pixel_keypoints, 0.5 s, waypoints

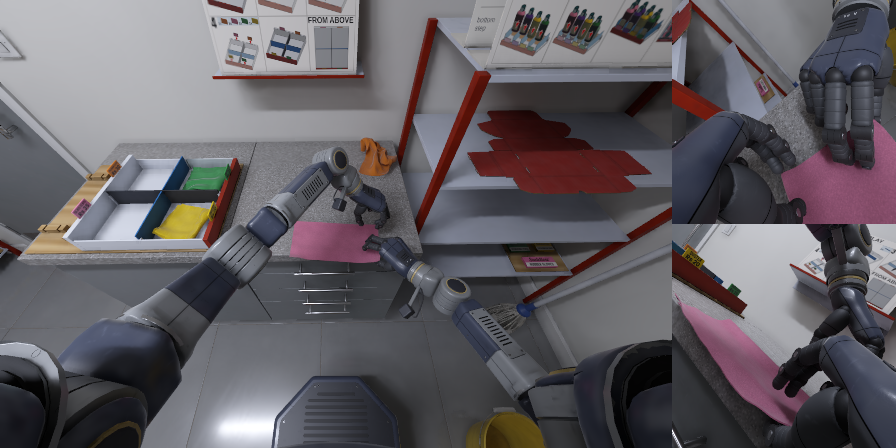R 104 87 723, -45 4 89, -49 -85 -21, 30, tips 15 26 124, 24 70 125, 6 71 125, -10 40 65, -21 39 59. L 101 -3 742, 1 62 79, -100 -5 5, 32, tips 15 -23 124, 24 -70 125, 6 -70 125, -10 -40 66, -21 -39 59. Base. Head 0 52. Camera 635, 0 -61 -79

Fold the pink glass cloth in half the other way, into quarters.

R564548492539550491533537496t500509501i500487501m500488501r500500501l500500501 L537455500525497500539498500t500500500i500500500m500500500r500500500l500500500 B500500500
